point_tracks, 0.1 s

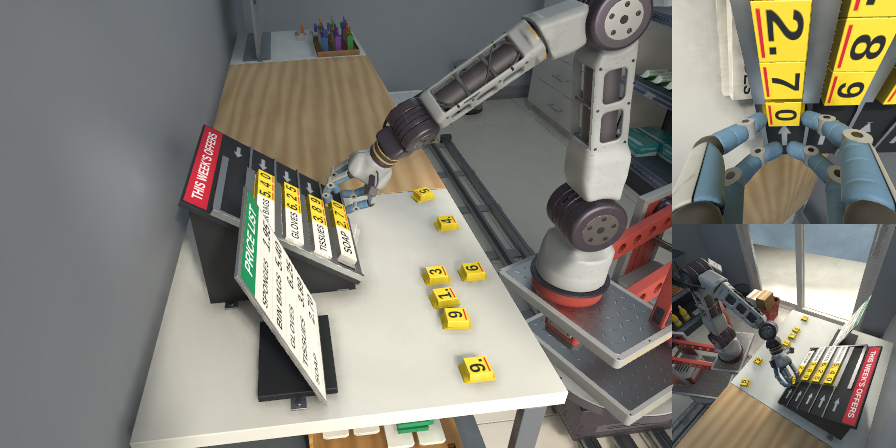R 9 -59 1110, -54 51 67, -84 -40 -38, 37, tips 18 -26 147, 18 27 147, -18 10 142, -18 -10 142. Base. Camera 629, -4 -84 -55
0: (371.3, 164.5, 1.030)
1: (349.8, 201.6, 1.121)
2: (328.4, 190.7, 1.099)
3: (0.018, -0.026, 0.147)
4: (0.018, 0.027, 0.147)
5: (-0.018, 0.010, 0.142)
6: (-0.018, -0.010, 0.142)
base: (0.000, 0.000, 0.000)

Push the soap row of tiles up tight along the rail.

0: (367.2, 159.9, 1.042)
1: (348.3, 197.9, 1.135)
2: (323.1, 185.1, 1.109)
3: (0.018, -0.031, 0.147)
4: (0.018, 0.032, 0.147)
5: (-0.018, 0.027, 0.146)
6: (-0.018, -0.027, 0.146)
